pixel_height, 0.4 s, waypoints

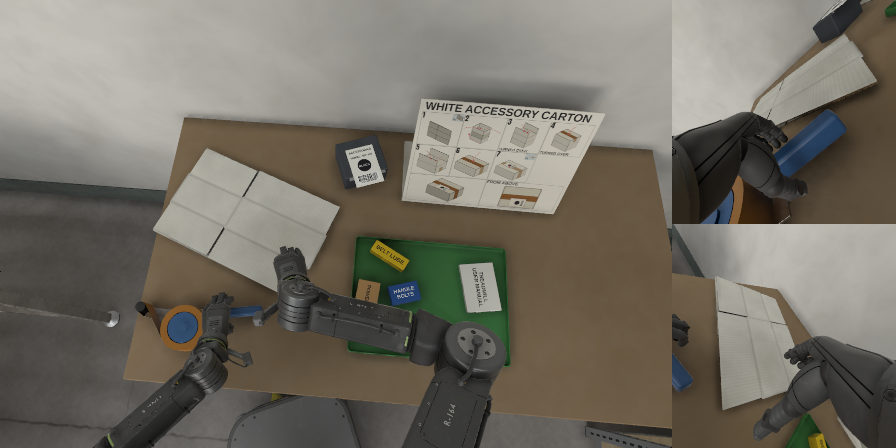R -110 893 181, 0 100 0, -31 0 95, 81, tips 13 -10 103, 18 89 104, 3 90 105, -11 90 102, -24 88 86. L -268 1032 115, -2 98 21, 9 21 -97, 55, tips 13 -6 105, 18 -73 106, 3 -73 105, -10 -74 102, -23 -75 92. Base. Camera 1066, 0 95 32, 100 0 0

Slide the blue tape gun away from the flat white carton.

R287276174500500500500 L229313033500500500490t500492500i500506500m500508500r500508500l500508500
